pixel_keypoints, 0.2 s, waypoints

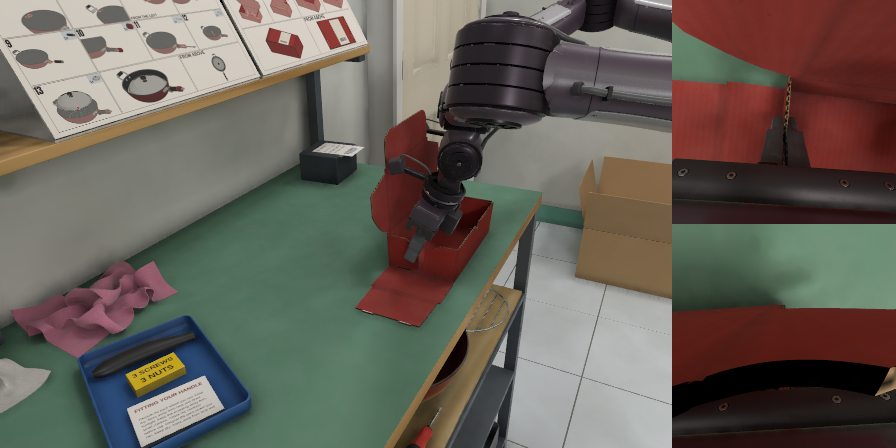R 240 -42 1097, -3 87 50, 48 -43 77, 9. L 137 52 942, -27 77 57, 47 -41 78, 2. Base. Camera 512, -5 -89 -44

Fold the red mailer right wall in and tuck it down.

R619399493612479507615472499 L600466502576543499573549504 B500500500
